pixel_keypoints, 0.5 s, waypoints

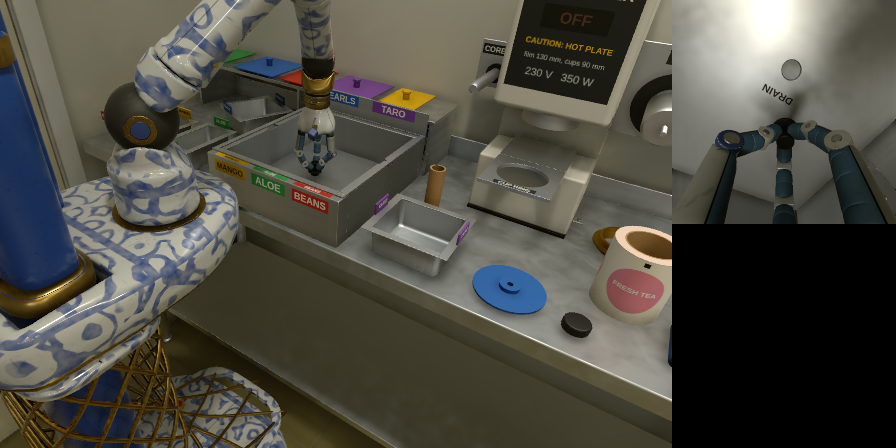R -51 -148 1151, -5 83 55, -83 -34 44, 10, tips 0 -11 145, 12 7 145, -12 7 146. Base. Camera 1425, 5 -83 -56

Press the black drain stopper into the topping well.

R478327467481401470473397467t500519489i477487484m525485482 B500500500
